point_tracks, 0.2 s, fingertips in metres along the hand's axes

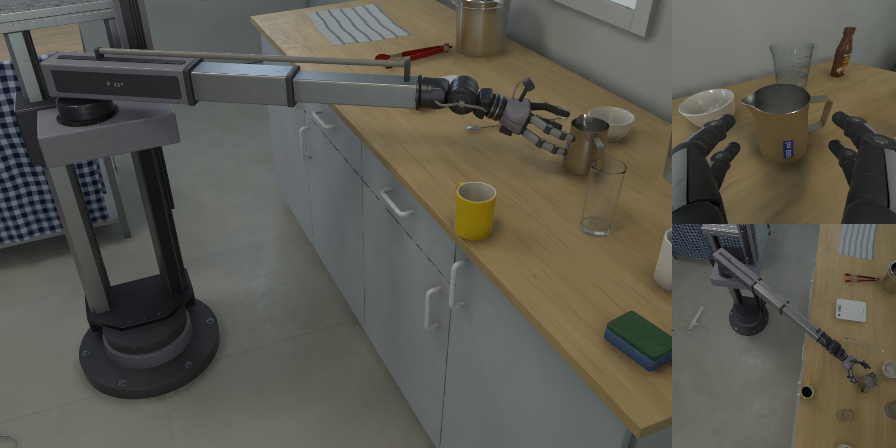R 524 -213 1515, 94 34 1, -19 56 -80, 108, tips 18 -62 147, 18 62 147, -18 62 147, -18 -62 146. Camera 792, -4 -82 -56
0: (513.2, 112.9, 1.513)
1: (559.5, 118.7, 1.566)
2: (564.2, 143.6, 1.463)
3 thumb: (0.018, -0.062, 0.147)
4 index: (0.018, 0.062, 0.147)
5 middle: (-0.018, 0.062, 0.147)
6 ring: (-0.018, -0.062, 0.146)

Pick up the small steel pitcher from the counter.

0: (511.6, 123.3, 1.528)
1: (557.8, 128.4, 1.581)
2: (562.4, 153.6, 1.478)
6 ring: (-0.018, -0.062, 0.147)
